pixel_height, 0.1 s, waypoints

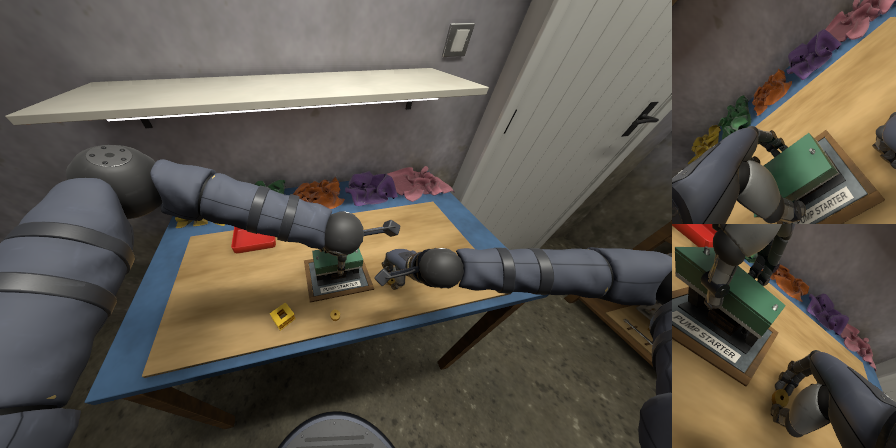R 153 531 341, 0 100 0, -21 0 98, 18, tips 15 30 124, 24 63 125, 6 63 125, -10 43 56, -22 42 51. L 3 464 368, 0 100 0, 21 0 -98, 69, tips 15 -4 125, 24 -88 126, 6 -88 125, -10 -40 66, -21 -39 60. Base. Head -2 43. Camera 559, 0 69 73, 100 0 0

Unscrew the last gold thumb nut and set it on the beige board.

R391279028500499501502t500499500i500502500m500502500r500500500l500500500 L336256095500500500493t500498500i500503500m500505500r500500500l499500499 B500500501 E499500
